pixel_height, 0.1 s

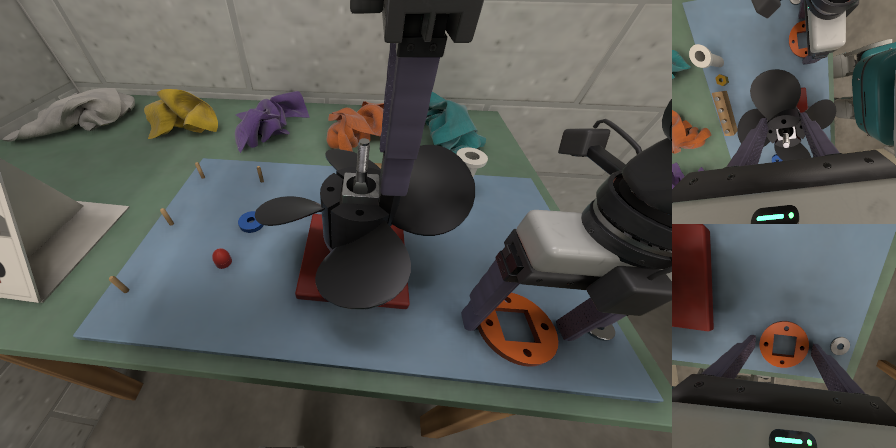R 222 325 133, 0 100 0, 99 0 -10, 104. L 58 162 234, 2 100 -1, -10 0 -100, 61. Base. Head 0 48. Camera 354, 0 74 67, 100 0 0

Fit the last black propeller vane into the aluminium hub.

R517322026500500500500 L391166183500500500490 B500500500 E500500
